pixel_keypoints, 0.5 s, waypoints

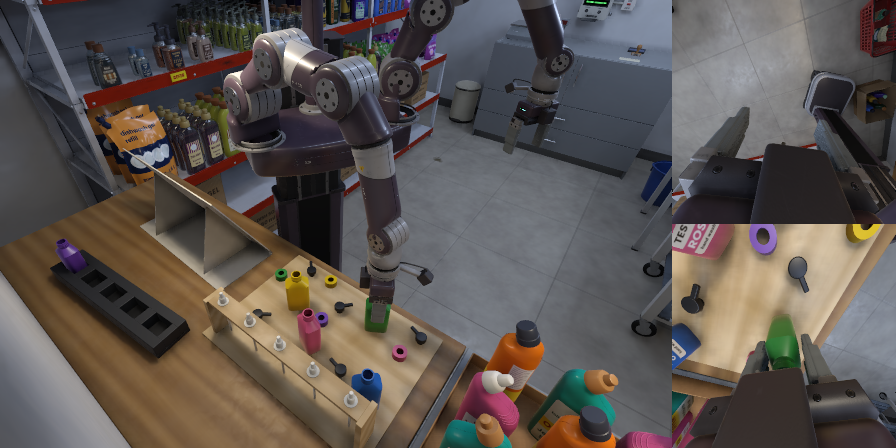R 96 191 840, -1 77 64, 10 -63 77, 48. L 516 -218 1006, -1 77 64, -92 24 -30, 94. Base. Camera 762, 1 -77 -64

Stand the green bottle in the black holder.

R545560485540627496541603477 L701317500669386500700376500 B500500500
